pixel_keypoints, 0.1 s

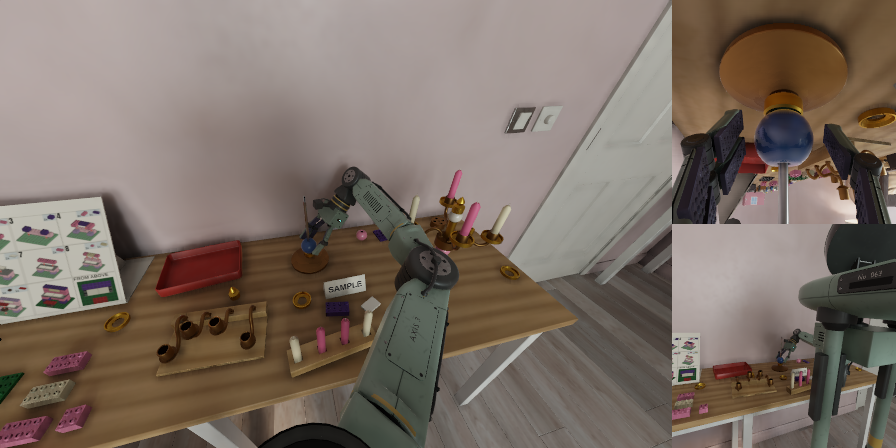R -79 63 737, -58 79 20, 47 52 -71, 70. Base. Camera 563, 0 -80 -59

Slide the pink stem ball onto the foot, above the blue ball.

R505470500479503502491526502 B500500500
